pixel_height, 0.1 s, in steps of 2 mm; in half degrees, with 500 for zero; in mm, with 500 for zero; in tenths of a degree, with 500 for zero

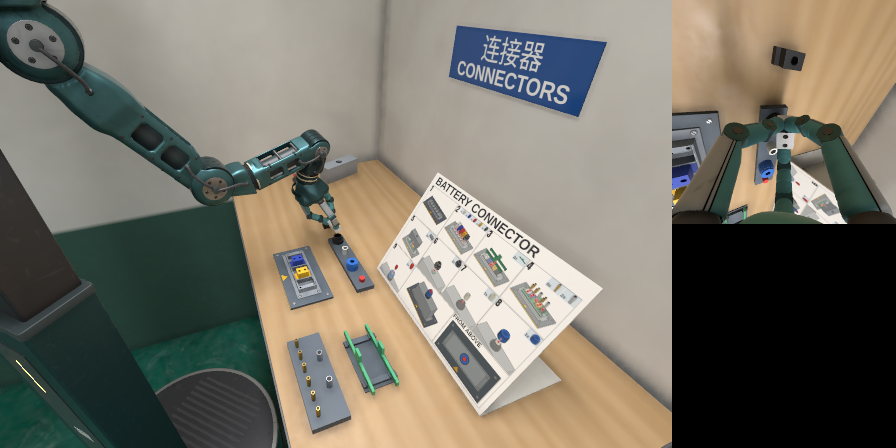R -32 557 837, 41 91 10, 91 -41 -3, 19, tips 0 -9 152, 7 4 152, -31 18 153. Base. Camera 1432, -1 56 83, 100 2 0

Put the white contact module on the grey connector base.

R322224439507544514485t500505497i495497497m510494497 B500500500
